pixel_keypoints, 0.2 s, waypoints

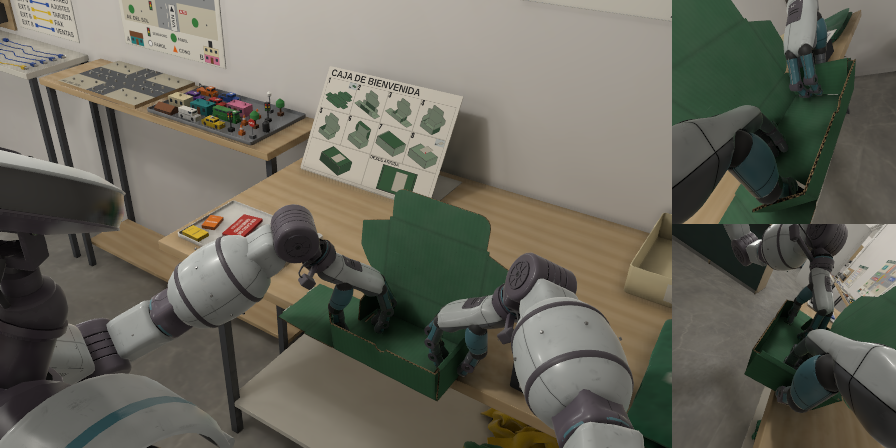R 222 255 1234, 3 85 53, -77 -32 55, 25, tips 22 50 152, 30 93 154, 6 98 153. L 50 200 1346, 3 85 53, -97 14 -18, 47, tips 21 -24 153, 30 -92 155, 6 -92 154. Base. Camera 898, -1 -85 -52

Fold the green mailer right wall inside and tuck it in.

R626631502629714505614703498t503519492i500482496m500501500 L526575498512653498539645497t502491499i501500500m500500500 B500500500
